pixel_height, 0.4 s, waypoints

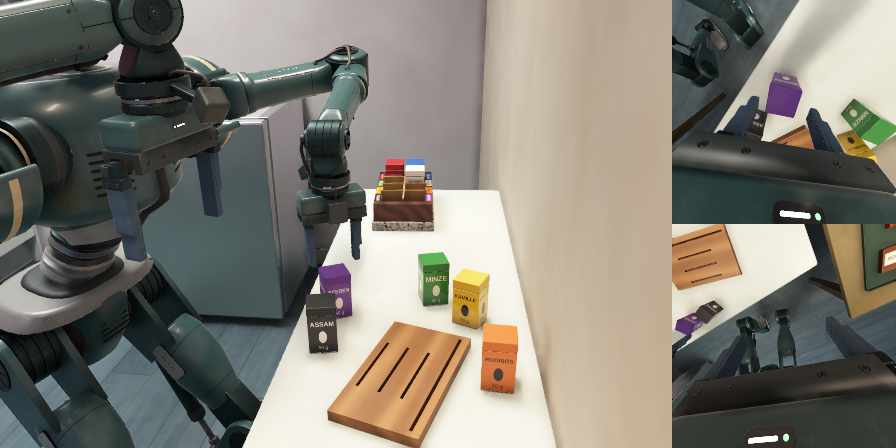R -178 226 559, 0 100 0, -45 0 -89, 110. L -25 442 917, 0 100 0, 96 0 27, 67. Base. Camera 557, -2 39 92, 100 5 0

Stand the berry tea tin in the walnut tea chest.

L334274076500503500500 B500500500
